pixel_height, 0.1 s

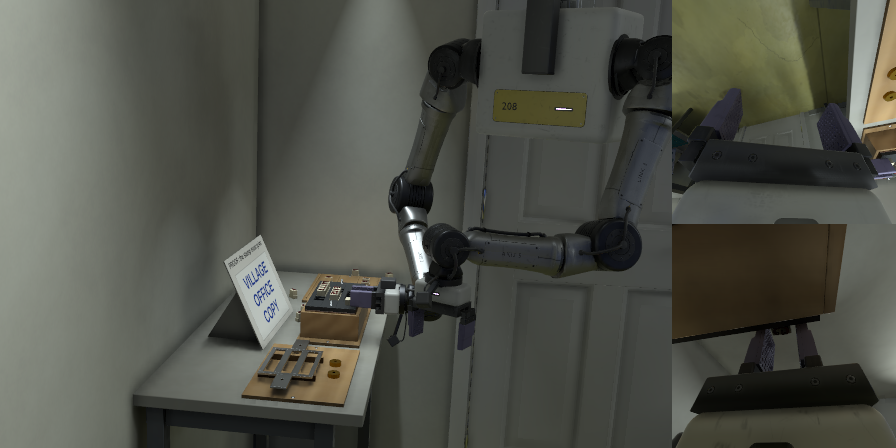R 65 515 1727, -99 0 12, -12 0 -99, 29. L 212 474 1352, 0 100 0, -79 0 62, 94. Base. Camera 612, 1 19 98, 100 -3 0

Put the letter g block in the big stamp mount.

R355295097500500500471 L439334138 B500500500
